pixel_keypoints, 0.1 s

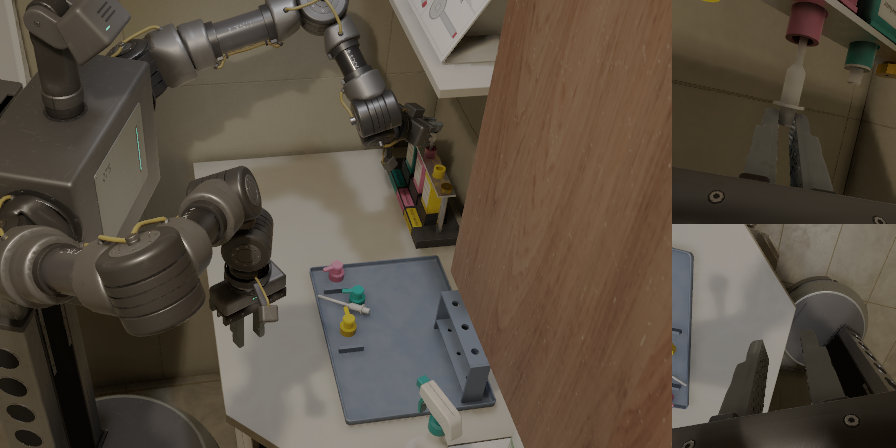R -139 174 1367, -6 74 67, -79 38 -49, 28. L 215 -219 1892, 67 -10 74, -66 -53 53, 11. Base. Camera 1327, 6 -74 -67

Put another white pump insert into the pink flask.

R412583500425652500400671500 L561369512590363510598371512 B500500500
